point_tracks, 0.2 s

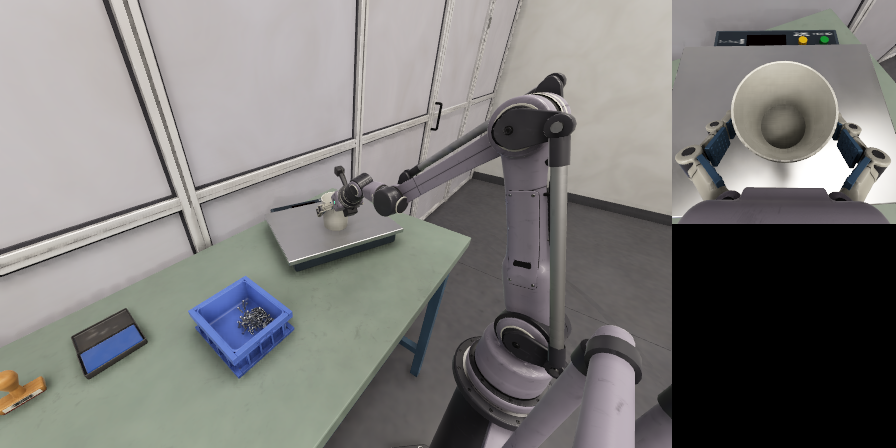R -1 -45 886, -28 21 94, 92 -21 32, 106. Camera 548, 0 -85 -53
0: (346.0, 198.4, 0.774)
1: (316.6, 213.0, 0.866)
2: (351.8, 205.7, 0.906)

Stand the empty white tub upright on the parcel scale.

0: (349.0, 190.3, 0.740)
1: (318.1, 206.4, 0.833)
2: (354.6, 199.1, 0.873)
